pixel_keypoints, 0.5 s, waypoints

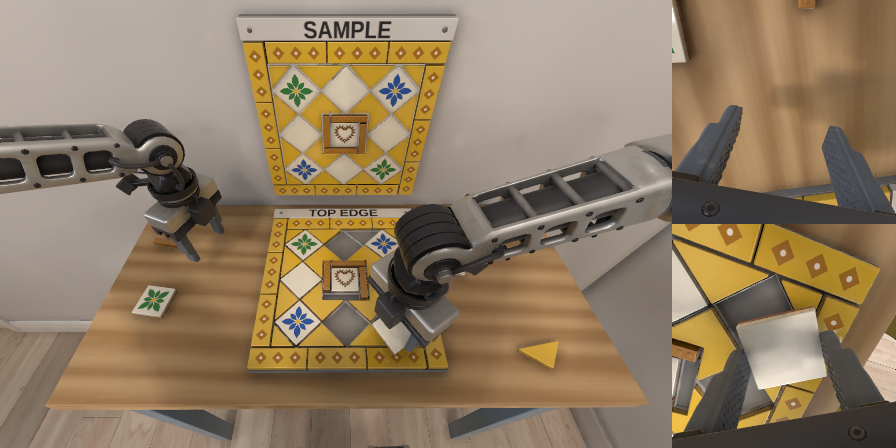R 95 156 450, 0 66 75, 55 63 -55, 54. L -248 32 558, 1 66 75, 39 -69 60, 62. Base. Head -1 49. Camera 503, 0 -66 -75

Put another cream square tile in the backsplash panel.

R516576555498614532527655559 L295442562337488553314533552 B500500500 E500500
